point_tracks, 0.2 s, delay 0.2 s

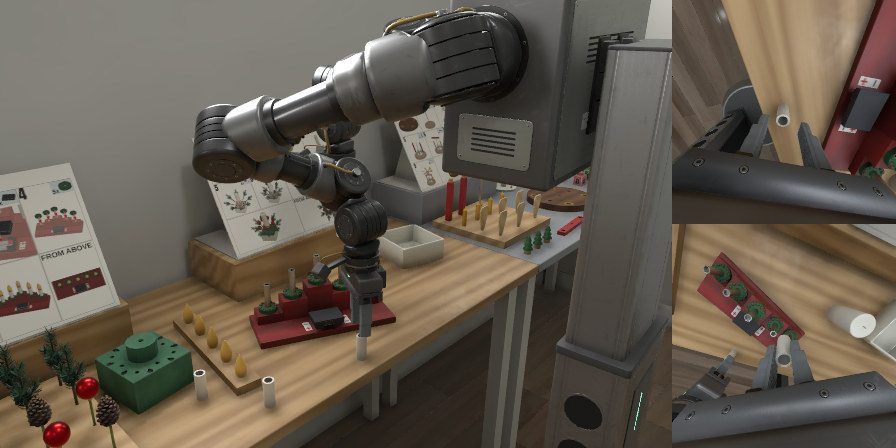R 10 -11 1246, 2 93 36, 23 -36 91, 19. L 48 192 1103, 1 93 36, -28 -34 90, 42. Base. Camera 1432, -2 -93 -36
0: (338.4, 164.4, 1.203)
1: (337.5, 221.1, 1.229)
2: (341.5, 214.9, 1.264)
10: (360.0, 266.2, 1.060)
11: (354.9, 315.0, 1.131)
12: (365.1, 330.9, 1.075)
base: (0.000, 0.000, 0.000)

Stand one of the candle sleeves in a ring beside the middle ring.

0: (337.6, 175.1, 1.190)
1: (337.5, 230.7, 1.224)
2: (339.3, 227.3, 1.242)
10: (360.0, 266.1, 1.060)
11: (355.0, 315.0, 1.131)
12: (365.2, 330.8, 1.076)
